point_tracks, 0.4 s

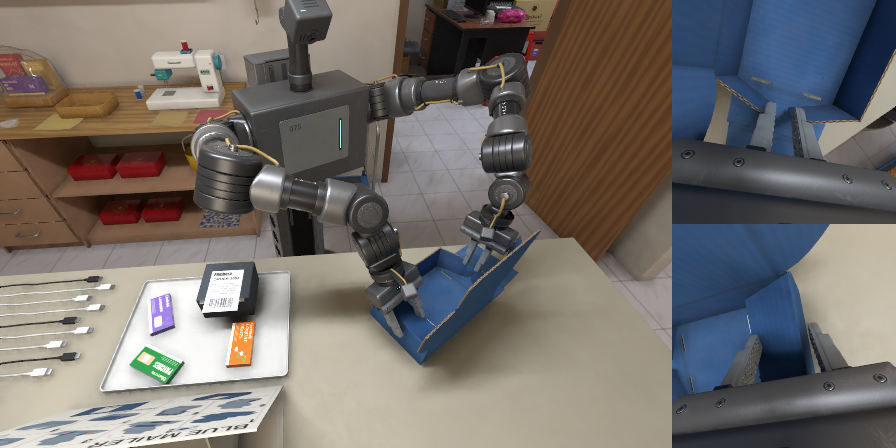R 156 209 706, 39 84 37, -78 52 -35, 57. L 341 97 816, -14 82 56, -67 -49 55, 21. Base. Camera 1544, -1 -73 -68
0: (389.2, 276.5, 0.661)
1: (419.6, 309.0, 0.720)
2: (394.7, 331.2, 0.693)
10: (491.7, 222.3, 0.749)
11: (464.8, 257.3, 0.827)
12: (479.6, 266.4, 0.805)
base: (0.000, 0.000, 0.000)

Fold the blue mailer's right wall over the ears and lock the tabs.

0: (392.0, 283.0, 0.680)
1: (415.0, 321.6, 0.731)
2: (397.3, 336.3, 0.706)
10: (491.3, 224.7, 0.752)
11: (464.1, 259.0, 0.831)
12: (479.0, 268.4, 0.809)
